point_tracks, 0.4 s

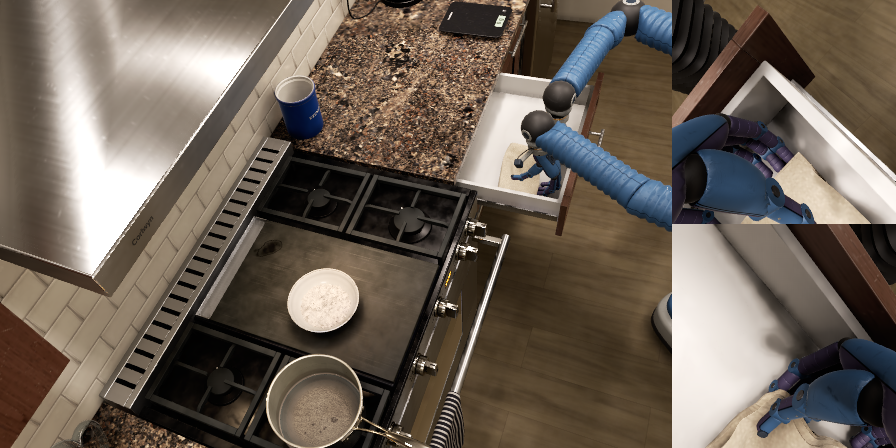R 623 -229 1945, -41 40 82, 84 53 16, 0, tips 15 34 144, 24 49 142, 6 49 144, -11 43 138. L 569 -120 1864, -24 39 89, -88 -47 -3, 73, tips 15 2 142, 23 -86 142, 6 -85 142, -11 -87 138. Camera 2310, -17 -59 -79
0: (563.5, 128.8, 1.847)
1: (533.6, 147.4, 1.943)
2: (538.7, 151.0, 1.946)
3: (0.015, 0.034, 0.144)
4: (0.024, 0.049, 0.142)
5: (0.006, 0.049, 0.144)
6: (-0.011, 0.043, 0.138)
10: (548.8, 163.5, 1.757)
11: (513.1, 175.2, 1.862)
12: (540.4, 190.0, 1.865)
13: (0.015, 0.002, 0.142)
14: (0.023, -0.086, 0.142)
15: (0.006, -0.085, 0.142)
16: (-0.011, -0.087, 0.138)

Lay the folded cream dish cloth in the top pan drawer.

0: (563.5, 128.8, 1.847)
1: (533.6, 147.4, 1.943)
2: (538.7, 150.9, 1.947)
3: (0.017, 0.060, 0.140)
4: (0.020, 0.036, 0.136)
5: (0.005, 0.039, 0.138)
6: (-0.011, 0.042, 0.137)
10: (548.9, 163.0, 1.757)
11: (512.2, 174.2, 1.861)
12: (540.9, 190.0, 1.865)
13: (0.015, 0.006, 0.142)
14: (0.023, -0.089, 0.142)
15: (0.006, -0.089, 0.142)
16: (-0.011, -0.090, 0.138)
